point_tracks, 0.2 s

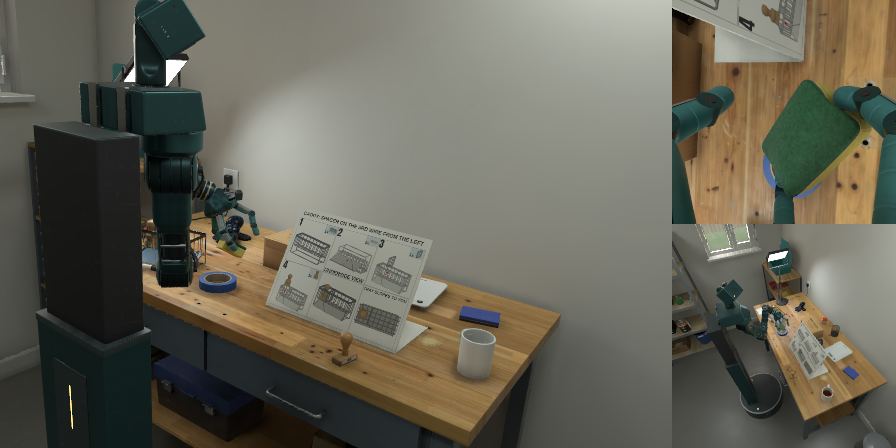R -280 47 1649, 43 88 18, -82 47 -33, 95, tips 0 -56 153, 48 28 153, -49 28 153. Base. Camera 704, 7 -96 -28
0: (217.6, 202.1, 1.627)
1: (254.6, 230.0, 1.668)
2: (219.5, 249.1, 1.630)
3: (0.000, -0.056, 0.153)
4: (0.048, 0.028, 0.153)
5: (-0.049, 0.028, 0.153)
base: (0.000, 0.000, 0.000)

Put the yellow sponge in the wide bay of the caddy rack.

0: (209.7, 194.0, 1.655)
1: (241.6, 223.7, 1.706)
2: (212.3, 239.0, 1.662)
4: (0.045, 0.026, 0.152)
5: (-0.045, 0.026, 0.153)
